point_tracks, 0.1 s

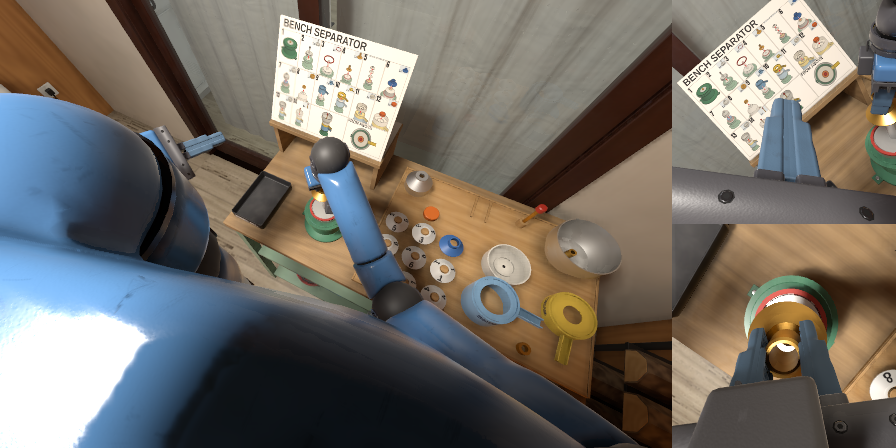R -36 -111 744, -11 9 99, 95 -28 13, 26. L -235 -166 528, 71 -51 49, 39 86 33, 0. Base. Camera 852, 0 -44 -90
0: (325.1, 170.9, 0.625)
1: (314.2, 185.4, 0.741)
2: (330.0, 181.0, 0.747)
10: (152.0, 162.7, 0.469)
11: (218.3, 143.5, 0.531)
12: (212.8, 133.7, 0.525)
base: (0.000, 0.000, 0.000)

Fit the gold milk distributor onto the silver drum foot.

0: (325.3, 172.8, 0.632)
1: (318.8, 185.6, 0.750)
2: (325.7, 183.7, 0.752)
10: (152.0, 162.7, 0.469)
11: (218.3, 143.5, 0.531)
12: (212.9, 133.6, 0.524)
